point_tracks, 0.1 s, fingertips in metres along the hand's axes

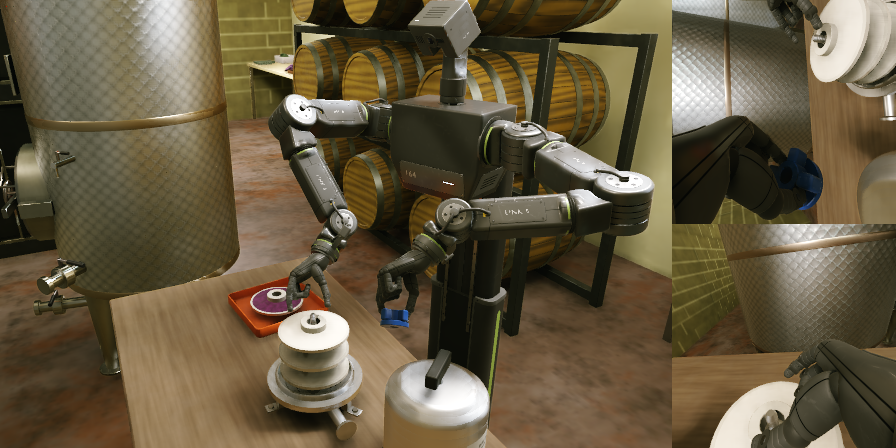R -58 169 1106, 15 90 -40, -98 9 -18, 45, tips 12 0 105, 12 78 106, 5 37 62, -8 34 55, -18 32 50. L 102 159 932, -11 94 -31, 99 6 -15, 14, tips 13 -19 104, 13 -54 105, 5 -38 53, -9 -36 47, -19 -35 43. Camera 802, -1 -92 -38
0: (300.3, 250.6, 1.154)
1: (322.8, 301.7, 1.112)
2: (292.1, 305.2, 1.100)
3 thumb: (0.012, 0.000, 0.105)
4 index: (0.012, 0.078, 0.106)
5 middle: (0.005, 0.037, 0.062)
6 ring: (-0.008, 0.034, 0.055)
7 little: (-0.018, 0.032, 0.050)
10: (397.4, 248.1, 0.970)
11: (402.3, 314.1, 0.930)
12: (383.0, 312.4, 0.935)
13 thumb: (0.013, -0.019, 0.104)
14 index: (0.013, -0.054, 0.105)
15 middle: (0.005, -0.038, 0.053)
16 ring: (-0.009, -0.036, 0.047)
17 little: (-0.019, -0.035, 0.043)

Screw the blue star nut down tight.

0: (287.3, 239.7, 1.182)
1: (304.3, 290.3, 1.135)
2: (273.9, 292.0, 1.130)
3 thumb: (0.012, -0.001, 0.105)
4 index: (0.012, 0.079, 0.106)
7 little: (-0.017, 0.032, 0.050)
10: (374.3, 242.5, 0.987)
11: (376.6, 307.7, 0.967)
12: (365.7, 307.0, 0.969)
13 thumb: (0.014, -0.034, 0.100)
14 index: (0.015, -0.038, 0.100)
15 middle: (0.005, -0.037, 0.053)
16 ring: (-0.009, -0.035, 0.047)
17 little: (-0.018, -0.036, 0.043)
